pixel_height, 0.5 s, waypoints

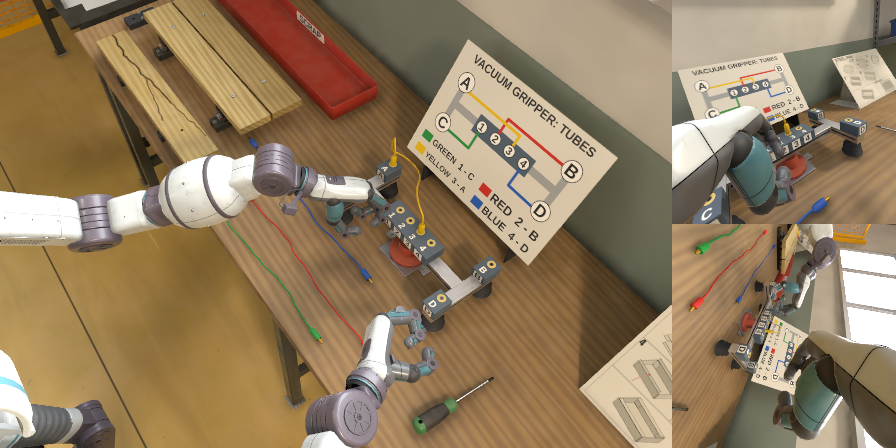R 165 995 431, 88 40 26, -25 -8 96, 9, tips 24 37 134, 26 79 135, 9 54 93. L 68 1110 741, 38 89 -26, -90 29 -32, 9, tips 24 -37 133, 26 -79 135, 9 -54 93. Camera 1229, 0 83 56, 100 0 0

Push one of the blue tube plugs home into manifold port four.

R429339234500500500501i500500500m500499500 L362256056457473511501t500500500i500500500m500500500
